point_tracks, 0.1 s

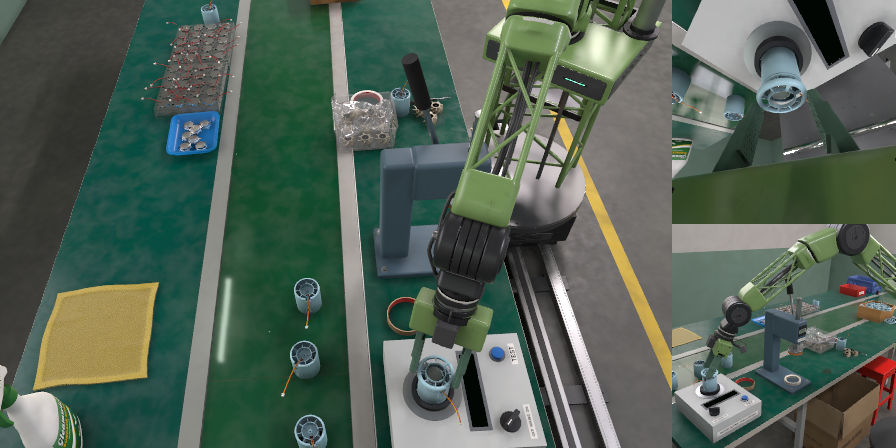R 159 242 872, -12 87 47, 92 28 -28, 58. Base. Camera 1738, -5 -62 -78
0: (450.7, 314.1, 0.815)
1: (410.7, 364.7, 0.883)
2: (457.9, 382.3, 0.861)
base: (0.000, 0.000, 0.000)

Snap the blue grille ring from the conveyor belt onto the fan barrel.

0: (450.2, 316.4, 0.821)
1: (413.6, 367.7, 0.887)
2: (454.1, 382.9, 0.868)
